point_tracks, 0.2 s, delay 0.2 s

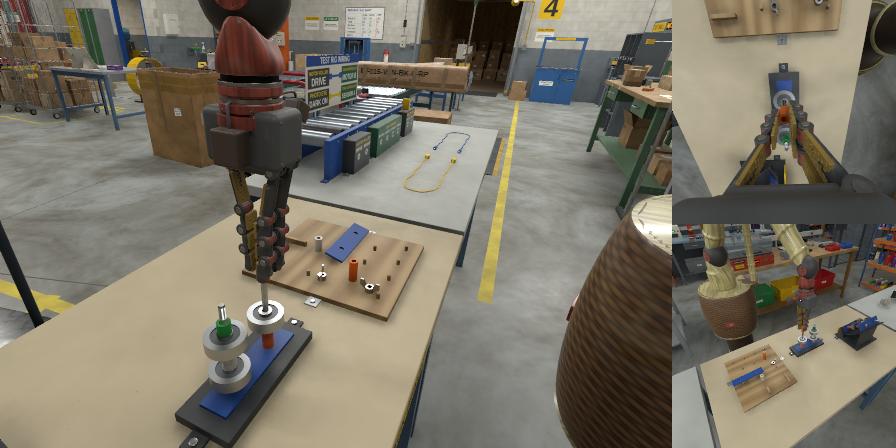R -92 41 447, -4 89 45, 90 23 -37, 14. Base. Camera 396, 3 -89 -45
0: (254.5, 161.9, 0.393)
1: (249.3, 252.9, 0.453)
2: (271.8, 260.0, 0.441)
base: (0.000, 0.000, 0.000)

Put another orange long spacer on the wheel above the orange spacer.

0: (256.1, 199.1, 0.413)
1: (252.6, 281.9, 0.472)
2: (270.6, 288.3, 0.462)
